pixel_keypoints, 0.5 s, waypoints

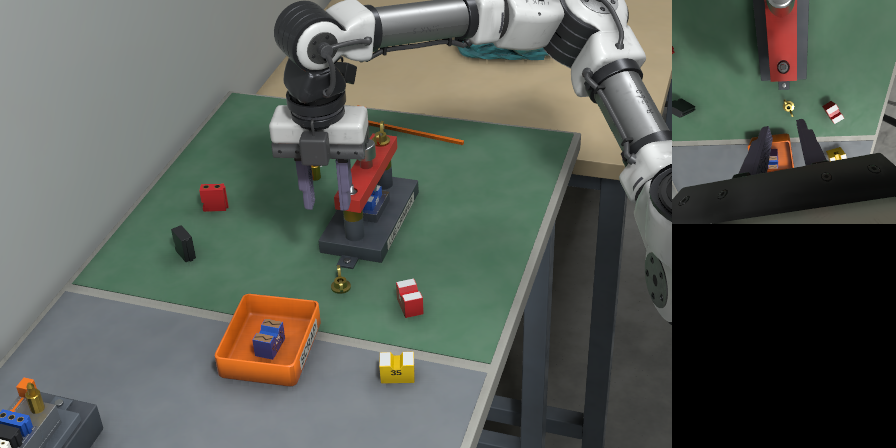R -11 -32 1386, 8 80 59, 98 3 -18, 34. Base. Camera 932, -8 -80 -59

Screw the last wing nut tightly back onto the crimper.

R488431531476550525517543533 B500500500
